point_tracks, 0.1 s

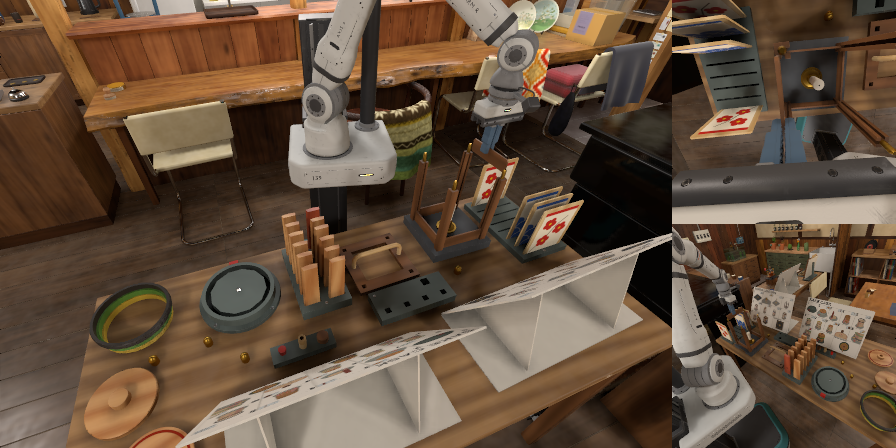R 383 -194 837, 2 74 67, -95 23 -22, 3. Base. Camera 693, -2 -74 -67
0: (501.3, 99.5, 0.757)
1: (490.1, 145.7, 0.839)
2: (482.5, 147.3, 0.834)
base: (0.000, 0.000, 0.000)

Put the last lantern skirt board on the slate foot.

0: (501.2, 102.2, 0.760)
1: (489.6, 148.1, 0.843)
2: (482.9, 149.5, 0.838)
